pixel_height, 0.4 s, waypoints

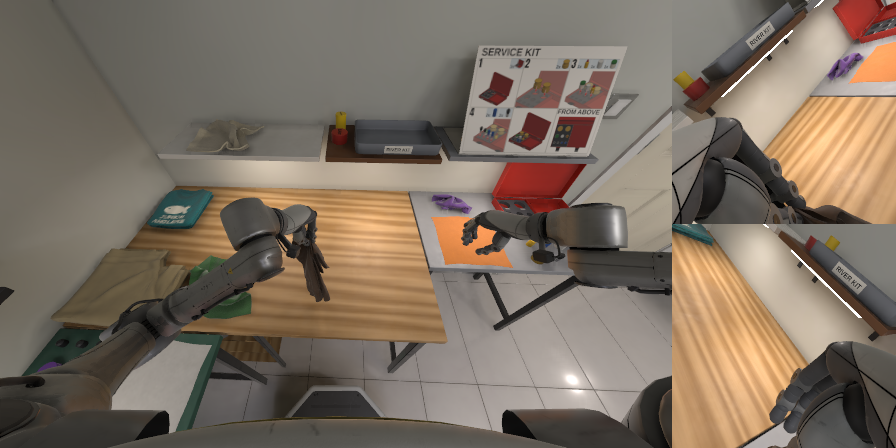R 376 494 363, -5 100 8, -51 -9 86, 20, tips 16 32 134, 25 68 135, 6 69 136, -11 70 131. L -76 484 377, 7 99 12, -49 14 -86, 0, tips 17 -41 134, 26 -54 136, 8 -54 137, -11 -51 131. Base. Head 0 48. Camera 736, 0 75 67, 100 0 0

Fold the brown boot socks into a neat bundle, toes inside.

R473244243500500500499t500500500m500501500 L308238253500500500500t506456475i492526486m497516490r500499500 B500500499
